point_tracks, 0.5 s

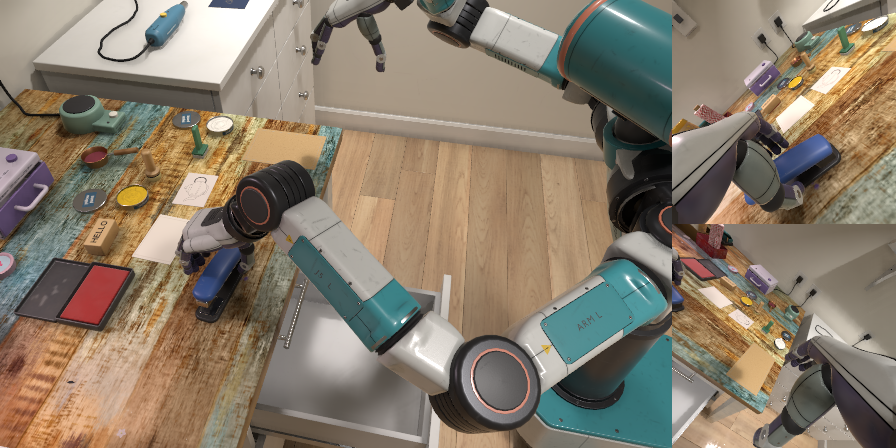R 20 -283 913, 1 68 73, -98 -15 15, 93, tips 15 -10 122, 21 103 119, 4 105 123, -13 105 119, -28 101 98. L -174 54 799, -4 67 75, 94 28 -19, 51, tips 15 -13 122, 21 -79 123, 4 -79 123, -12 -80 120, -28 -79 107. Camera 1119, -1 -68 -73
0: (347.2, -8.9, 0.825)
1: (378.7, 63.7, 0.905)
2: (314.9, 57.1, 0.921)
3: (0.015, -0.010, 0.122)
4: (0.021, 0.103, 0.119)
5: (0.004, 0.105, 0.123)
6: (-0.013, 0.105, 0.119)
7: (-0.028, 0.101, 0.098)
10: (210.4, 204.0, 0.710)
11: (241.9, 265.3, 0.793)
12: (200.2, 251.9, 0.806)
13: (0.015, -0.013, 0.122)
14: (0.021, -0.079, 0.123)
15: (0.004, -0.079, 0.123)
16: (-0.012, -0.080, 0.120)
17: (-0.028, -0.079, 0.107)

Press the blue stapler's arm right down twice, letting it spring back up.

0: (346.8, -8.7, 0.825)
1: (378.3, 63.8, 0.905)
2: (314.5, 57.2, 0.921)
10: (207.5, 191.8, 0.689)
11: (239.6, 255.9, 0.772)
12: (198.1, 242.6, 0.785)
13: (0.015, -0.016, 0.122)
14: (0.021, -0.080, 0.123)
17: (-0.027, -0.078, 0.107)
